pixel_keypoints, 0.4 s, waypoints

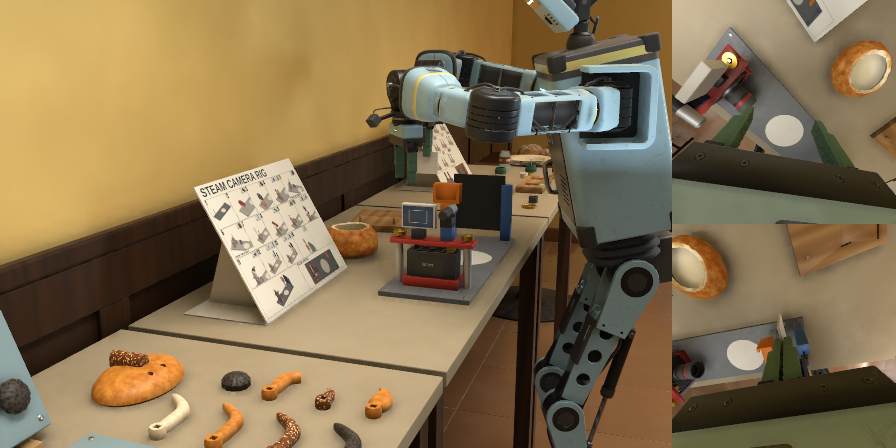R 246 -194 2091, 1 98 22, 35 -21 91, 2. L 162 -112 1806, 2 97 23, -21 -22 95, 82. Base. Camera 1376, -2 -97 -22

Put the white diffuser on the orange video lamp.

R609311463608382465609381462 L568350500 B500500500
